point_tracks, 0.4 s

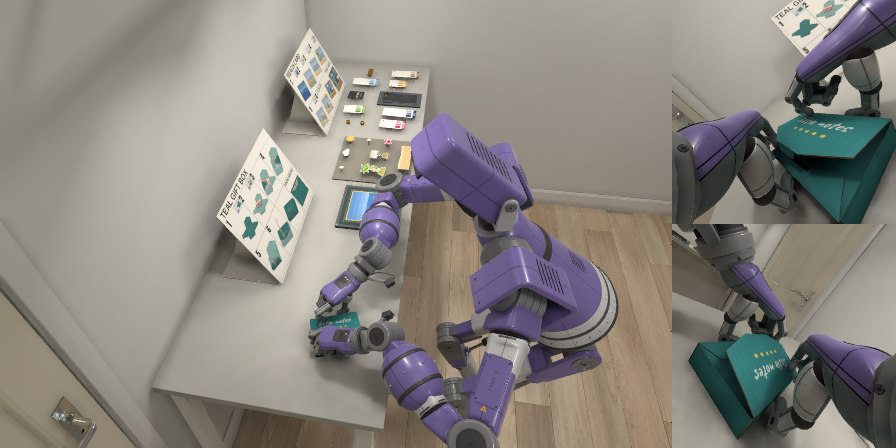R -18 261 1352, -28 82 50, -76 12 -63, 27, tips 17 18 106, 16 76 107, 7 44 75, -10 40 66. L -23 333 1288, -23 63 74, 93 37 -3, 27, tips 16 -18 106, 16 -76 107, 7 -43 74, -10 -40 66. Base. Camera 1163, -4 -71 -71
0: (341.1, 284.7, 1.292)
1: (334.9, 315.4, 1.367)
2: (321.8, 319.6, 1.338)
3: (0.017, 0.018, 0.106)
4: (0.016, 0.076, 0.107)
5: (0.007, 0.044, 0.075)
6: (-0.010, 0.040, 0.066)
10: (337.1, 328.1, 1.199)
11: (334.7, 352.7, 1.288)
12: (318.2, 346.0, 1.289)
13: (0.016, -0.018, 0.106)
14: (0.016, -0.076, 0.107)
15: (0.007, -0.043, 0.074)
16: (-0.010, -0.040, 0.066)
base: (0.000, 0.000, 0.000)

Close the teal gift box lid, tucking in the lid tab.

0: (340.7, 285.1, 1.293)
1: (335.1, 315.5, 1.369)
2: (321.7, 319.6, 1.339)
3: (0.018, 0.018, 0.106)
4: (0.016, 0.076, 0.108)
5: (0.007, 0.044, 0.074)
6: (-0.010, 0.040, 0.065)
10: (336.8, 329.2, 1.204)
11: (335.1, 353.9, 1.292)
12: (318.6, 347.4, 1.294)
13: (0.017, -0.017, 0.106)
14: (0.016, -0.075, 0.109)
